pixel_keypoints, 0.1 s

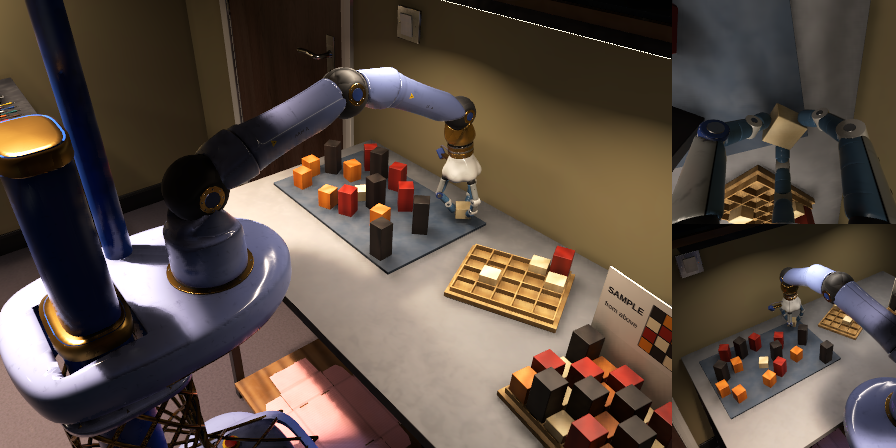R 317 -43 1416, 16 83 54, 98 -7 -18, 37, tips 0 -25 145, 25 12 146, -24 12 146. Base. Camera 817, -2 -82 -57

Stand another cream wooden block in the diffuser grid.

R626402476620467477637466478t500507497i486494494m514494494 B500500500
